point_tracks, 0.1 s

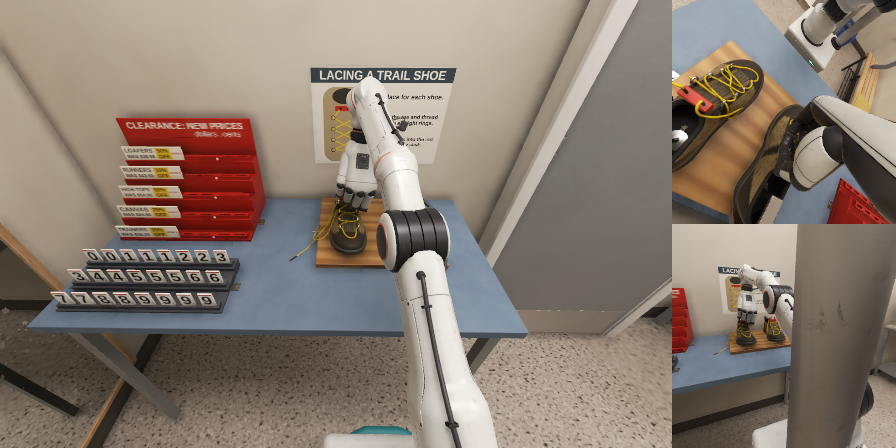R 68 -71 837, -12 48 87, -1 88 -48, 0, tips 24 57 154, 27 73 156, 9 62 100, -14 57 89, -30 56 81. Base. Camera 587, 0 -78 -63
0: (365.0, 176.1, 0.732)
1: (356.7, 197.6, 0.842)
2: (356.9, 203.0, 0.832)
3: (0.024, 0.057, 0.154)
4: (0.027, 0.073, 0.156)
5: (0.009, 0.062, 0.100)
6: (-0.014, 0.057, 0.089)
7: (-0.030, 0.056, 0.081)
base: (0.000, 0.000, 0.000)

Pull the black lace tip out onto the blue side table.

0: (368.4, 176.4, 0.733)
1: (359.6, 197.8, 0.843)
2: (359.9, 203.3, 0.833)
3: (0.025, 0.059, 0.153)
4: (0.028, 0.070, 0.155)
5: (0.009, 0.062, 0.098)
6: (-0.014, 0.058, 0.088)
7: (-0.030, 0.056, 0.080)
